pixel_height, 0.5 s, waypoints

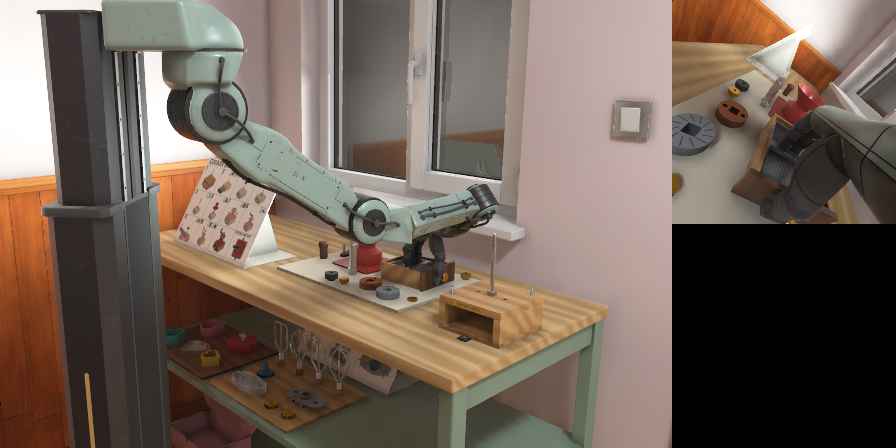R 225 524 1697, -11 98 14, -61 -18 77, 74, tips 19 7 149, 27 99 150, 5 102 150, -16 105 145. Base. Camera 573, 0 23 97, 100 0 0

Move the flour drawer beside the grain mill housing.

R416258083500507505485t503537495i500479497m500488499r500495500
